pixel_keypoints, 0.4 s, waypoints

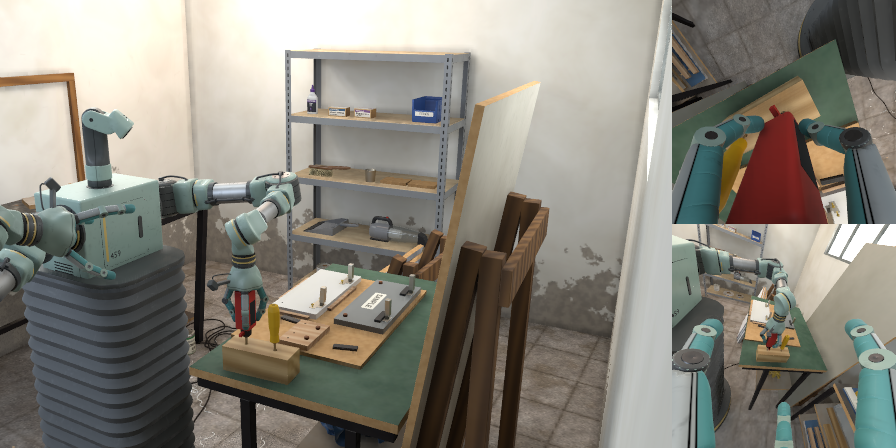R -459 21 1274, 61 7 79, 73 36 -59, 142, tips 0 -82 147, 71 41 147, -71 41 147. L -234 246 1642, -1 96 29, -92 -12 36, 47, tips 0 28 146, 29 -17 147, -28 -16 147. Base. Camera 859, 1 -96 -29

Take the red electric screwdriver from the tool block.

R216509500253493500294537500 L408575500402637498417642502t500473487i466519481m534519480 B500500500
